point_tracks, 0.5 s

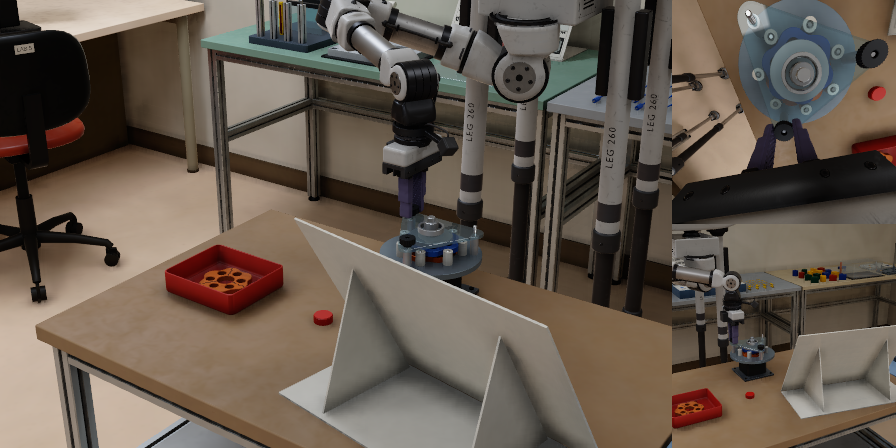R 130 -29 1733, 1 92 40, -63 32 -71, 24. Base. Camera 1591, -1 -92 -40
0: (412.0, 139.9, 1.685)
1: (418.2, 202.2, 1.749)
2: (403.5, 210.1, 1.718)
base: (0.000, 0.000, 0.000)

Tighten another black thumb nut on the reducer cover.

0: (412.0, 139.9, 1.685)
1: (418.7, 200.5, 1.756)
2: (402.9, 212.1, 1.710)
